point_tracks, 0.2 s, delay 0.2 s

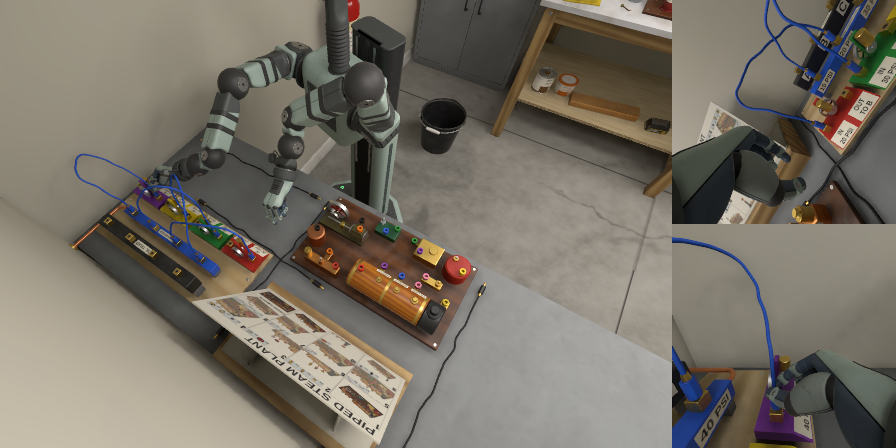R -592 -113 1166, -60 75 28, -63 -66 41, 0, tips 18 35 104, 17 50 106, 5 38 53, -8 36 47. L -159 -18 1002, 13 74 66, 56 -61 56, 14, tips 13 -21 104, 13 -58 105, 5 -36 62, -9 -34 56. Base. Camera 994, -5 -51 -86
0: (170.9, 158.9, 1.131)
1: (155.0, 190.2, 1.162)
2: (152.4, 186.5, 1.170)
3: (0.018, 0.035, 0.104)
4: (0.017, 0.050, 0.106)
5: (0.005, 0.038, 0.053)
6: (-0.008, 0.036, 0.047)
10: (267.5, 181.8, 0.923)
11: (282.3, 213.0, 1.012)
12: (274.5, 220.2, 0.993)
13: (0.013, -0.021, 0.104)
14: (0.013, -0.058, 0.105)
15: (0.005, -0.036, 0.062)
16: (-0.009, -0.034, 0.056)
base: (0.000, 0.000, 0.000)

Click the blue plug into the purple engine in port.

0: (169.9, 158.9, 1.129)
1: (155.1, 190.6, 1.161)
2: (152.5, 186.9, 1.169)
3: (0.015, 0.052, 0.097)
4: (0.017, 0.030, 0.098)
10: (266.8, 182.2, 0.922)
11: (281.8, 213.3, 1.012)
12: (274.0, 220.5, 0.993)
15: (0.005, -0.036, 0.063)
16: (-0.009, -0.033, 0.056)
